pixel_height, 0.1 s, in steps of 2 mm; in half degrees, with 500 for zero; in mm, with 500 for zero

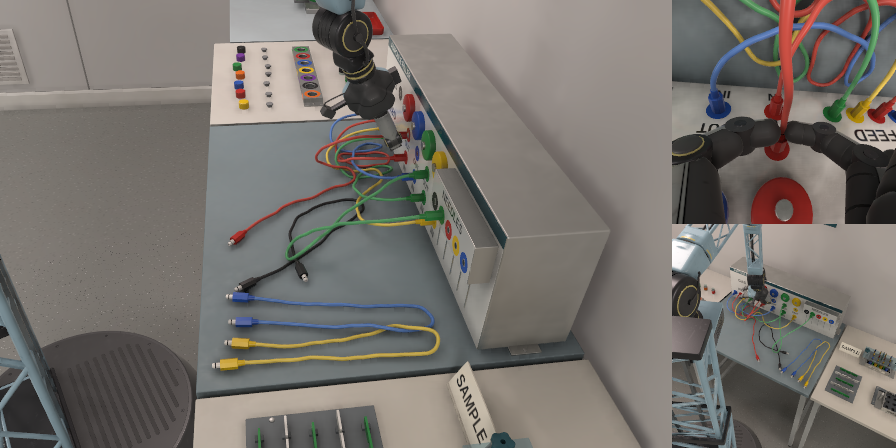R 131 615 1084, 39 89 22, -27 -11 96, 3, tips 0 -16 157, 30 120 161, 0 10 160, -30 120 161. Camera 1566, 2 62 79, 100 -3 0

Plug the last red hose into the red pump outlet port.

R396135476500500499498t500504499i500492506m500492496r500492506
